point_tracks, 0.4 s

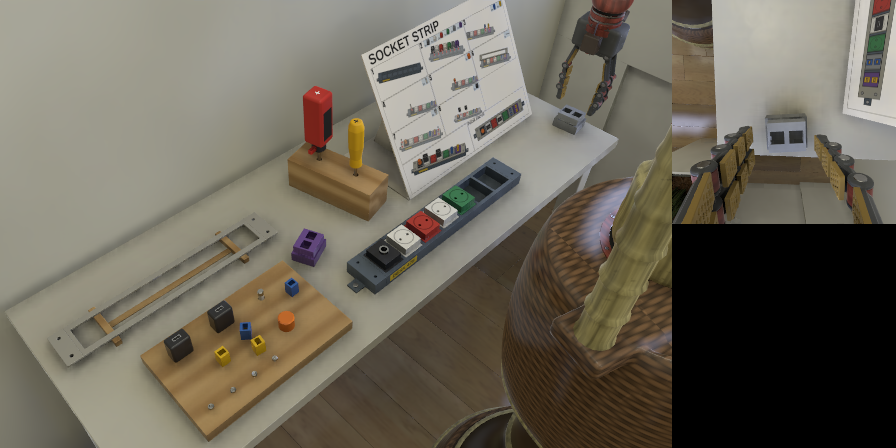R 530 -277 1378, -1 69 72, -74 -49 46, 66. Base. Camera 879, 0 -69 -72
0: (594.6, 46.6, 1.292)
1: (596.3, 103.7, 1.358)
2: (559.9, 88.2, 1.398)
base: (0.000, 0.000, 0.000)

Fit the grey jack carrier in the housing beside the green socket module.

0: (594.7, 47.0, 1.294)
1: (596.7, 103.8, 1.361)
2: (560.3, 88.3, 1.400)
